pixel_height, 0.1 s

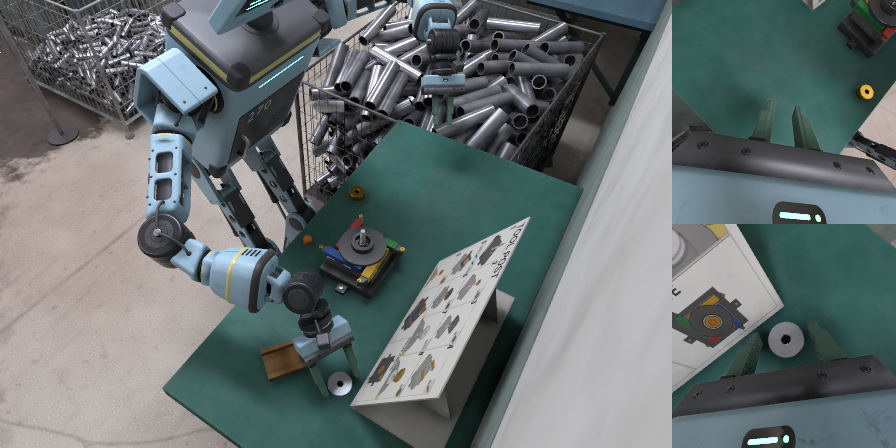R -4 980 405, 33 77 -55, -86 0 -51, 65. L 285 855 1091, 2 76 -65, -100 0 -3, 25. Base. Camera 1003, -1 76 64, 100 1 0

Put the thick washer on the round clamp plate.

R339380017 L442120148 B500500500
